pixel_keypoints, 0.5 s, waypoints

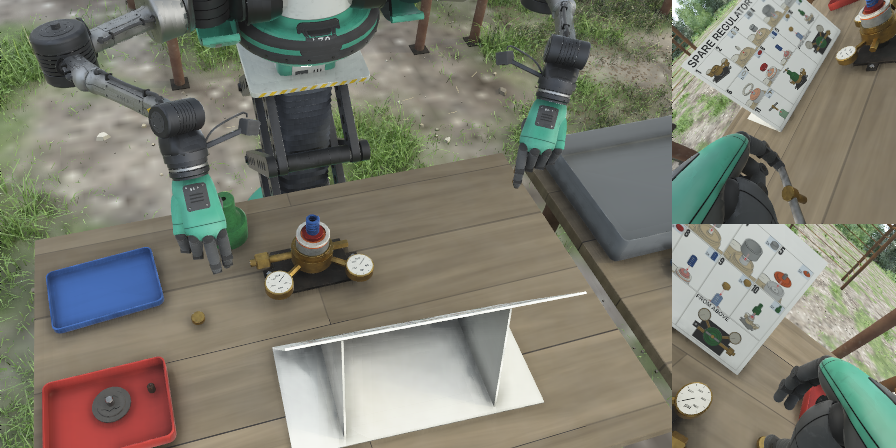R -189 43 1019, -1 63 78, 29 75 -60, 34, tips 14 23 125, 24 71 126, 7 71 126, -10 40 66, -21 39 60. L 349 -106 1206, -4 64 77, 32 -72 62, 43, tips 15 -8 125, 15 -85 125, 6 -45 63, -10 -43 56, -22 -42 51. Base. Camera 982, 4 -64 -76

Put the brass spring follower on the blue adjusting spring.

R345547557354593549358629553t500500500i500500500m500500500r500500500l500500500 L700343500683403496681428503t501487500i502512500m500500500r500500500l501501500 B500500500
